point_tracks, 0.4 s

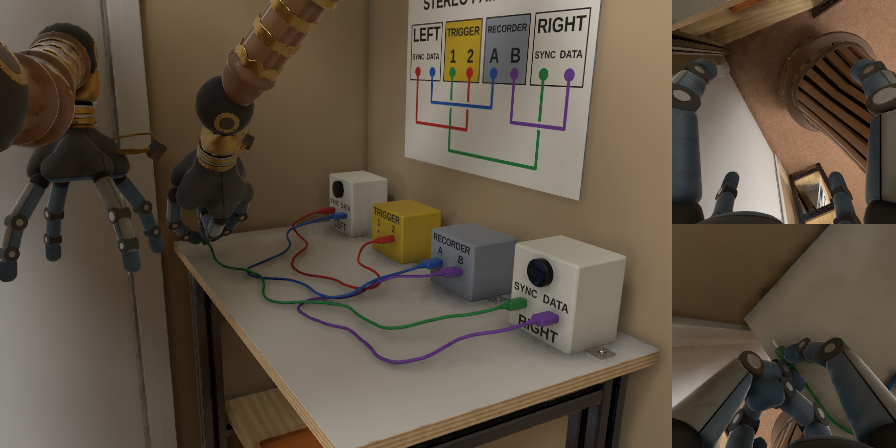R -229 19 1029, -26 66 71, 37 75 -55, 0, tips 0 19 149, 14 1 175, 0 -25 109, -13 1 176. L -354 45 848, 6 99 11, 77 2 -64, 195, tips 0 110 179, 110 0 179, 0 -110 179, -110 0 179. Base. Camera 1127, 0 -96 -26
0: (211.1, 185.6, 0.944)
1: (201.9, 229.7, 1.035)
2: (204.8, 238.4, 1.024)
3: (0.000, 0.019, 0.149)
4: (0.014, 0.001, 0.175)
5: (0.000, -0.025, 0.109)
6: (-0.013, 0.001, 0.176)
10: (78.9, 170.2, 0.835)
11: (129.4, 258.8, 0.779)
12: (53.0, 250.2, 0.917)
13: (0.000, 0.110, 0.179)
14: (0.110, 0.000, 0.179)
15: (0.000, -0.110, 0.179)
16: (-0.110, 0.000, 0.179)
base: (0.000, 0.000, 0.000)

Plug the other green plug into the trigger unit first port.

0: (219.7, 163.5, 0.927)
1: (219.1, 209.5, 1.023)
2: (220.1, 218.2, 1.011)
3: (0.000, 0.022, 0.145)
4: (0.007, 0.001, 0.171)
5: (0.000, -0.026, 0.113)
6: (-0.007, 0.001, 0.172)
10: (78.9, 170.2, 0.835)
11: (129.3, 258.9, 0.779)
12: (53.0, 250.1, 0.917)
